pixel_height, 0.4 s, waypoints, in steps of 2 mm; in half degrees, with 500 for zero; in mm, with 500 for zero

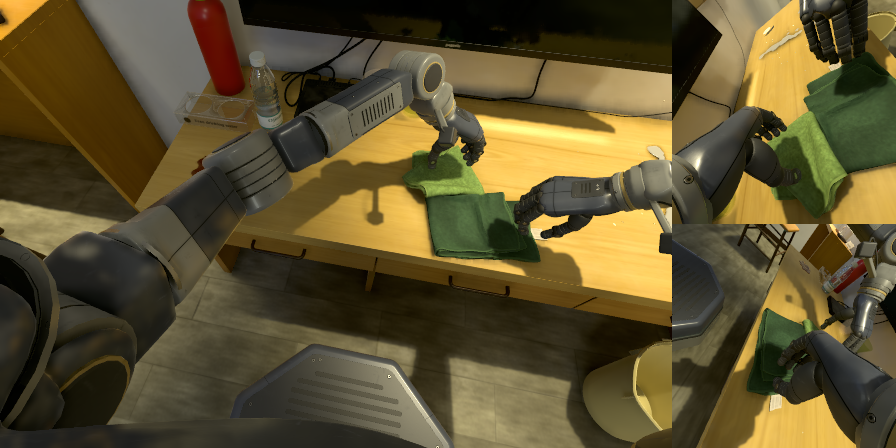R 365 539 298, 0 100 1, -93 0 36, 20, tips 15 31 123, 21 66 125, 4 68 125, -12 67 122, -28 69 109. L 239 546 467, 0 100 -1, -99 0 -17, 64, tips 15 -8 125, 21 -88 126, 4 -87 125, -12 -87 122, -28 -88 109. Camera 1103, 0 87 50, 100 0 0

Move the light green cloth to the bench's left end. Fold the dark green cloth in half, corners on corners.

R521230276499497500501t500496501i500500500m500499500r500500500l500500500 L449159276500492500491t500500500i500503500m500502500r500501500l500500500
